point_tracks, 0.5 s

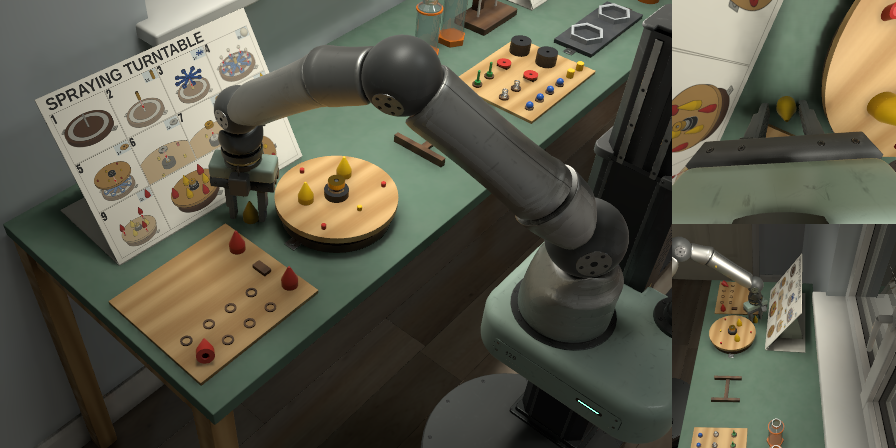R -157 -21 1407, -1 72 69, 99 11 -10, 42. Camera 978, 1 -72 -69
0: (242.2, 159.0, 1.324)
1: (230.3, 209.3, 1.410)
2: (264.2, 213.0, 1.404)

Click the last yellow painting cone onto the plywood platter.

0: (242.2, 158.9, 1.324)
1: (241.8, 210.4, 1.408)
2: (252.7, 211.6, 1.406)
